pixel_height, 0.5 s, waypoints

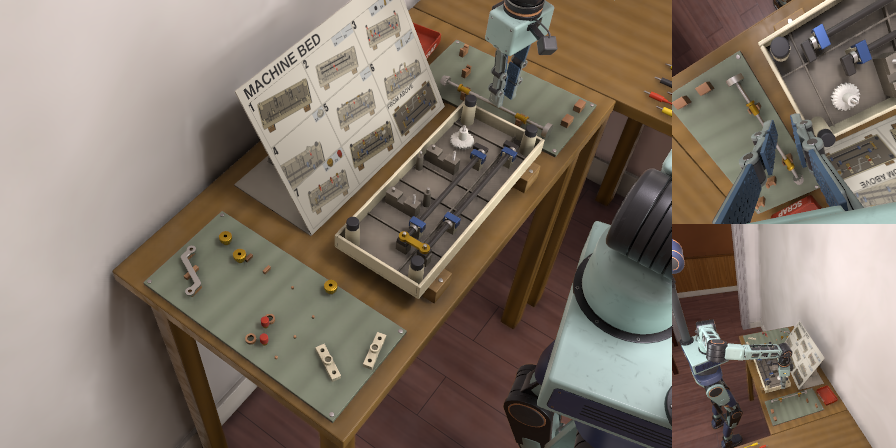R 298 989 1060, -1 100 0, -78 -1 -62, 22. Base. Camera 1093, -1 79 61, 100 1 0

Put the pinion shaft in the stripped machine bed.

R499088062500474498500 B500500500
